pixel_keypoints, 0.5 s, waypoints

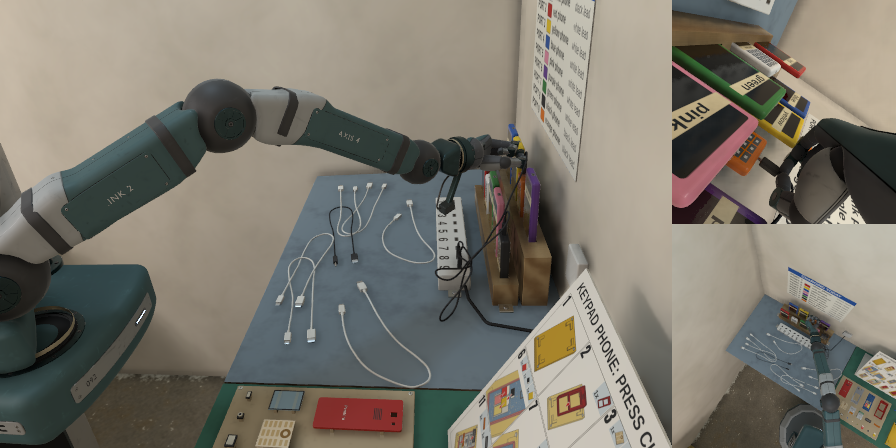R 361 -122 1003, 99 13 -11, 16 -50 85, 0, tips 17 39 105, 19 53 108, 6 44 65. Base. Camera 606, -11 -88 -46

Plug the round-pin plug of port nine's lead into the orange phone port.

R627390500692405495689396504t501490501i499512500m500500509 B500500500
